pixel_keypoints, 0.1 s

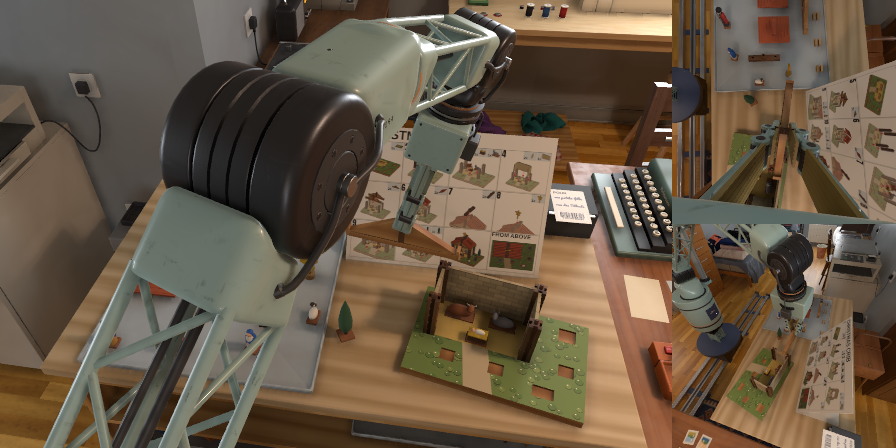R 129 -14 992, -19 68 71, 34 -63 70, 17. Base. Camera 888, -2 -74 -67

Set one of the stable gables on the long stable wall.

R623419481599499489602488477 B500500500
